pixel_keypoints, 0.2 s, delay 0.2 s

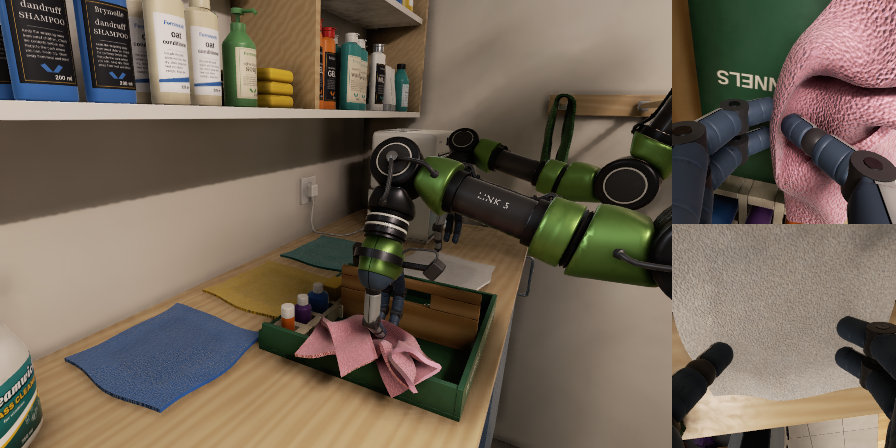R 270 42 991, -3 96 27, 57 -20 79, 71, tips 0 -45 145, 12 44 147, -12 43 146. L 70 154 602, 5 91 42, -47 39 -79, 3, tips 0 7 145, 12 -13 146, -12 -13 146. Base. Camera 386, 2 -96 -27

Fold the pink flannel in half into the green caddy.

R612453500599531497613517503t500500500i500500500m500500500 L546546512544654514549643508t500486493i500509497m500511496
